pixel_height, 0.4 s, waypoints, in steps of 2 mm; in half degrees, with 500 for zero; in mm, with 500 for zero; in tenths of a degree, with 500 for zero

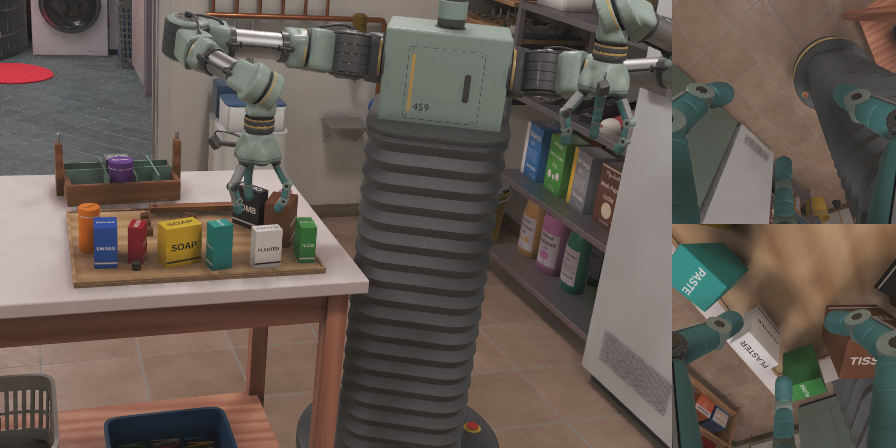R -110 640 1696, 0 100 0, 65 0 76, 76, tips 0 -46 146, 40 23 146, -40 23 146. L 519 434 1623, 0 100 0, -98 0 -22, 92, tips 0 53 146, 47 -27 147, -46 -27 147. Base. Camera 1648, 3 37 93, 100 -8 0

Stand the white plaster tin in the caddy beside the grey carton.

R265212497499493500501t500500500i500500500m500500500 L592138607500500500499t500499500i500500500m500500500
